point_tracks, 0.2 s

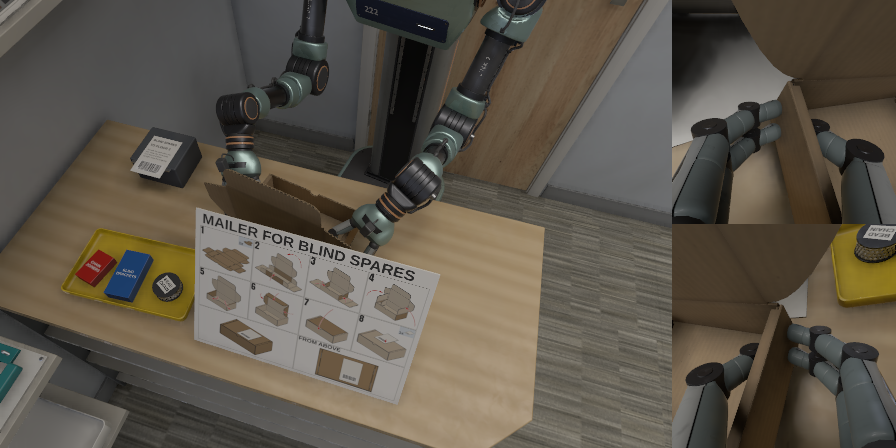R -202 -11 994, 3 99 10, -96 0 29, 6, tips 0 -13 144, 12 10 145, -12 10 144. L 0 78 941, -66 68 30, -68 -72 13, 6, tips 0 14 144, 12 -9 145, -12 -9 144. Base. Camera 905, 1 -53 -84
0: (239.9, 162.6, 0.982)
1: (248.0, 217.8, 0.990)
2: (237.5, 217.8, 0.998)
3: (0.000, -0.013, 0.144)
4: (0.012, 0.010, 0.145)
5: (-0.012, 0.010, 0.144)
10: (374.9, 221.2, 0.905)
11: (330.7, 256.2, 0.943)
12: (339.3, 265.4, 0.939)
13: (0.000, 0.014, 0.144)
14: (0.012, -0.009, 0.145)
15: (-0.012, -0.009, 0.144)
base: (0.000, 0.000, 0.000)

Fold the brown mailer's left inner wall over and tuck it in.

0: (238.5, 162.6, 0.983)
1: (246.0, 217.6, 0.992)
2: (237.8, 217.7, 0.997)
3: (0.000, 0.009, 0.130)
4: (0.012, 0.002, 0.142)
5: (-0.012, 0.000, 0.140)
10: (374.4, 221.3, 0.905)
11: (330.9, 257.1, 0.942)
12: (337.5, 264.2, 0.940)
13: (0.000, -0.008, 0.132)
14: (0.012, -0.001, 0.142)
15: (-0.012, -0.002, 0.142)
base: (0.000, -0.043, 0.101)
